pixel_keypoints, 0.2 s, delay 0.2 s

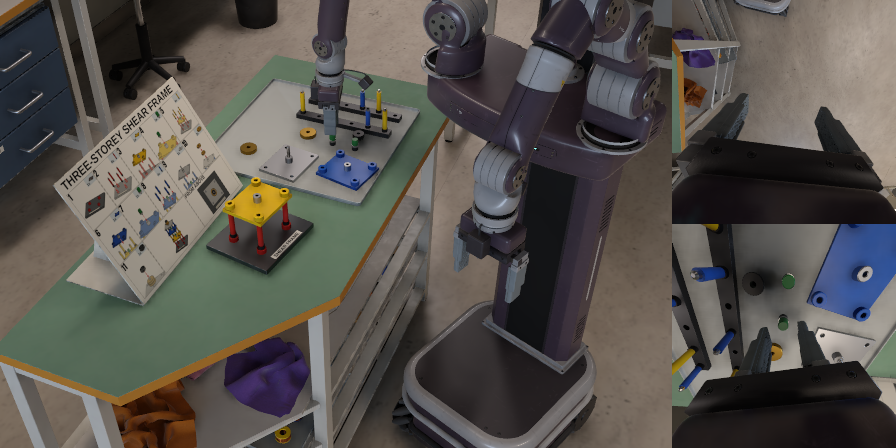R -11 -243 2120, 2 76 65, -11 64 -76, 38. L 247 88 1428, 2 76 65, 71 44 -55, 94. Base. Camera 2031, -2 -76 -65

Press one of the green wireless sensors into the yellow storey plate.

R494290502493343502497362502 L655495500677603500621554500 B500500500
